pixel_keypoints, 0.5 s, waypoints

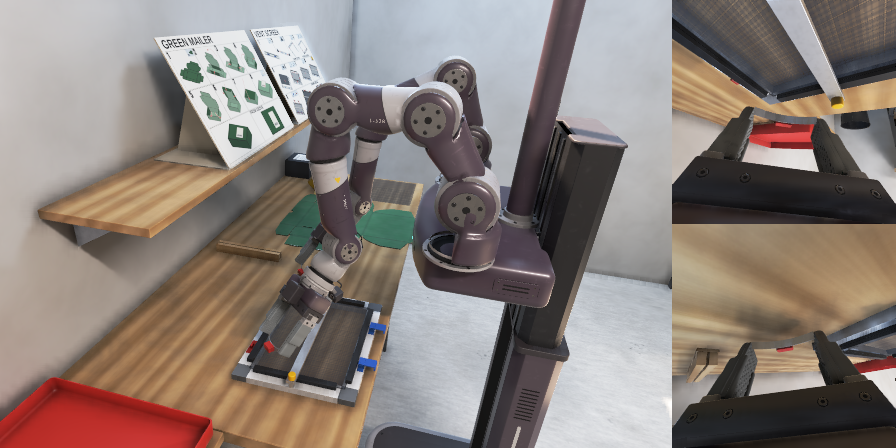R -79 117 1234, -61 79 1, 51 40 -76, 71. L -117 226 891, -58 82 -2, 56 38 -74, 71. Base. Camera 681, 4 -90 -44

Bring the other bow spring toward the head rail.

R497516504463557501477578507 L422631473393725479379687474 B500500500
